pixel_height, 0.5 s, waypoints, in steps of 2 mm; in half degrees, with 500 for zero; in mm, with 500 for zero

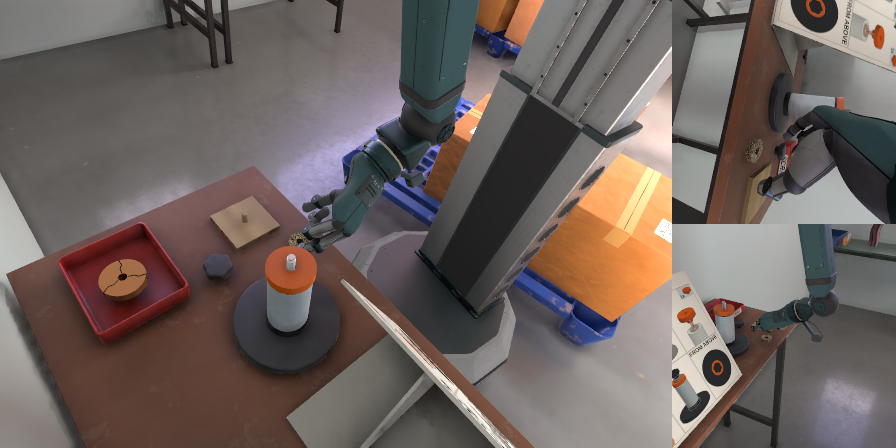R 10 482 400, -73 67 11, -17 -2 -99, 48, tips 15 3 124, 15 90 126, 6 43 74. Camera 1329, 9 76 65, 99 -12 0

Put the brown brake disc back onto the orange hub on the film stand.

R302231418500500501498t500503500i500498500m500500500
